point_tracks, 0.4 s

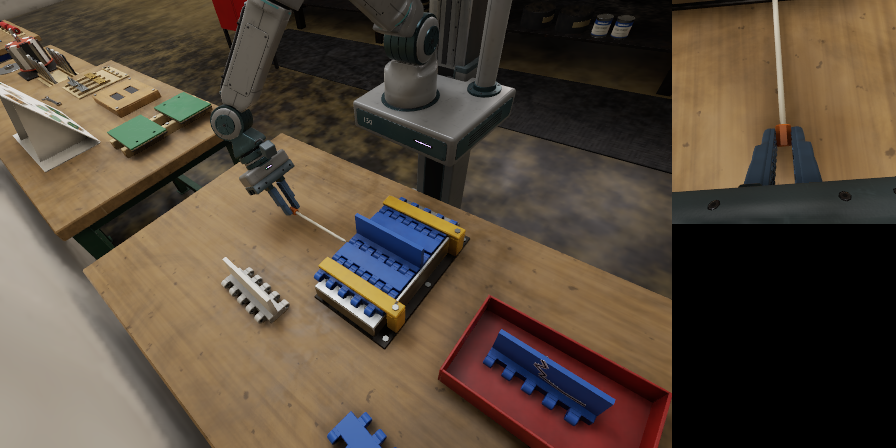R -105 -39 805, 50 79 36, -65 62 -45, 13. Base. Camera 591, -14 -67 -73
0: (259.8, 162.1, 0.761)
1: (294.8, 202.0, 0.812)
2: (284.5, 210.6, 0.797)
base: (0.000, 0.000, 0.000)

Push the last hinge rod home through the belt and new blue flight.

0: (260.1, 159.0, 0.750)
1: (294.0, 201.3, 0.797)
2: (287.7, 206.6, 0.788)
